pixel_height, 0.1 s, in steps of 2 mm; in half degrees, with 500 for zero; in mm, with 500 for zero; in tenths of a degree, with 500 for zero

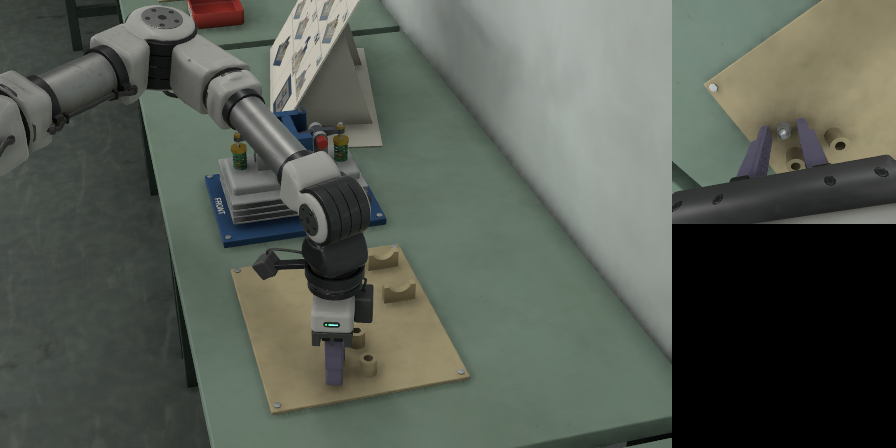R -8 824 944, 0 100 0, 6 0 100, 32. Base. Camera 1695, 0 55 84, 100 1 0

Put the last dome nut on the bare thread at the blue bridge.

R334363436500500500468
